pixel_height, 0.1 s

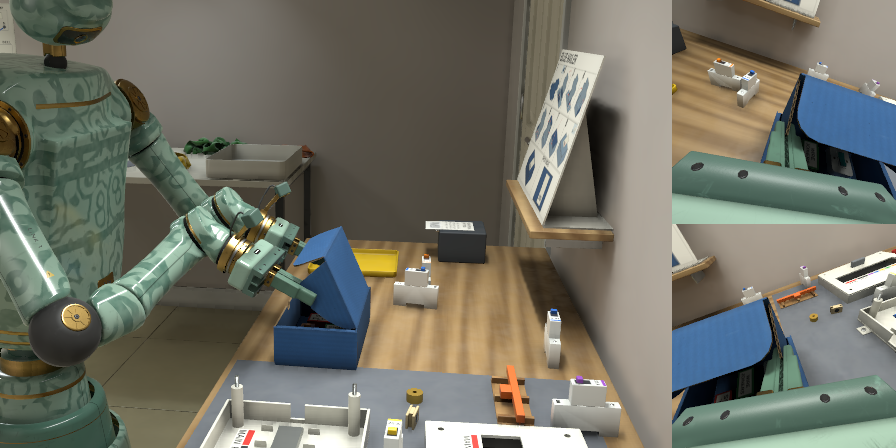R -41 416 1139, 88 43 -20, -25 5 -97, 2. L -14 416 1321, 90 43 -7, -6 -4 -100, 2. Base. Camera 533, 0 25 97, 100 -1 0

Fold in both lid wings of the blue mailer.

R305302104498500486498 L323267105497500485498 B500500500
